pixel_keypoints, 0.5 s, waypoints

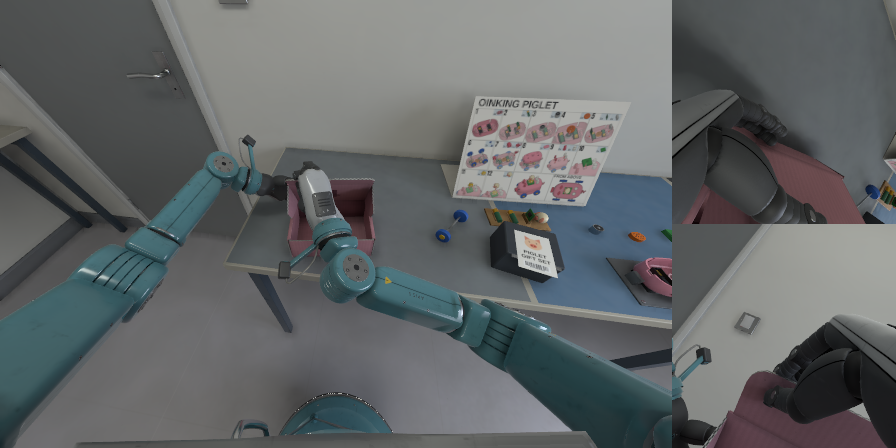R -73 -86 455, -38 -37 85, 0 -92 -40, 0, tips 16 41 124, 22 53 126, 5 51 125. L -71 -90 615, 100 9 -1, 1 -26 -96, 86, tips 15 4 124, 21 -97 125, 4 -97 125. Base. Camera 1283, 0 -65 -76

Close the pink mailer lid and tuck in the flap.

R483515592465461529463451516t504534481i497473485m500488493 L430444498471436491475460505t500500500i500500500m500500500
